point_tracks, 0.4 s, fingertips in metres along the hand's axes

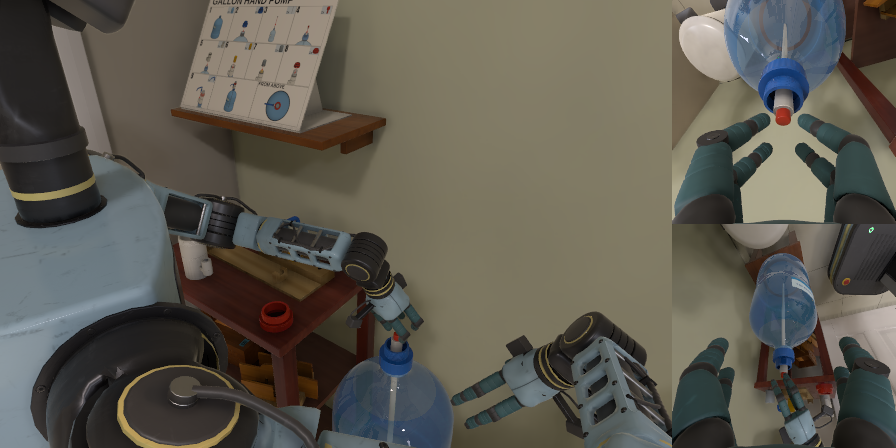R 254 269 685, -30 54 79, -83 26 -49, 112, tips 19 -66 131, 19 66 131, -19 66 131, -19 -66 131. L 134 209 877, 38 69 62, -55 -37 75, 27, tips 19 22 131, 19 -22 131, -19 -21 131, -19 21 131. Base. Camera 1453, -1 -89 -46
0: (543.3, 370.4, 0.591)
1: (517.7, 372.4, 0.718)
2: (464.8, 409.9, 0.653)
3 thumb: (0.019, -0.066, 0.131)
4 index: (0.019, 0.066, 0.131)
5 middle: (-0.019, 0.066, 0.131)
6 ring: (-0.019, -0.066, 0.131)
10: (381.6, 290.4, 0.803)
11: (392.4, 318.3, 0.895)
12: (407.6, 331.1, 0.859)
13 thumb: (0.019, 0.022, 0.131)
14 index: (0.019, -0.022, 0.131)
15 middle: (-0.019, -0.021, 0.131)
16 ring: (-0.019, 0.021, 0.131)
base: (0.000, 0.000, 0.000)

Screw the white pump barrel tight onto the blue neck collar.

0: (543.3, 370.4, 0.591)
1: (517.6, 372.5, 0.718)
2: (464.7, 410.0, 0.653)
10: (347.6, 257.2, 0.795)
11: (351.4, 285.3, 0.902)
12: (380.0, 302.8, 0.847)
13 thumb: (0.019, 0.041, 0.131)
14 index: (0.019, -0.041, 0.131)
15 middle: (-0.019, -0.041, 0.131)
16 ring: (-0.019, 0.041, 0.131)
